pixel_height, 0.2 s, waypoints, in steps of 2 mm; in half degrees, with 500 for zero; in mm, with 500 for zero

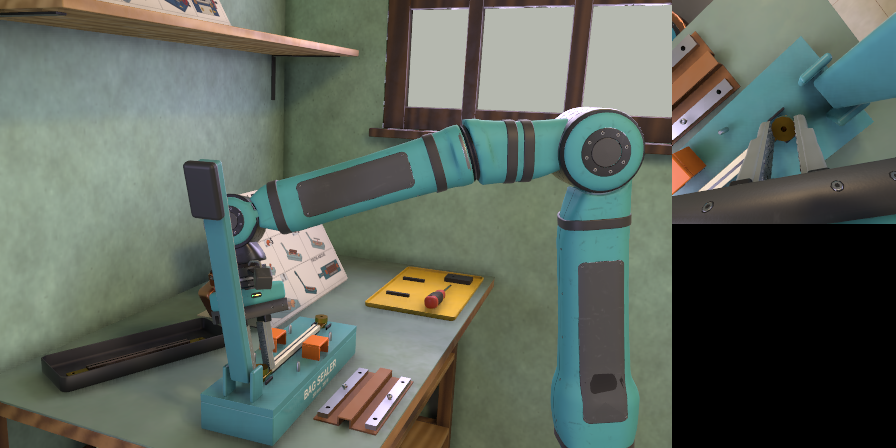R -106 418 907, 20 95 -23, -76 0 -64, 22. Camera 1305, 1 21 98, 100 -3 0

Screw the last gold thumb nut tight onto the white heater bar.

R260362444500565500478
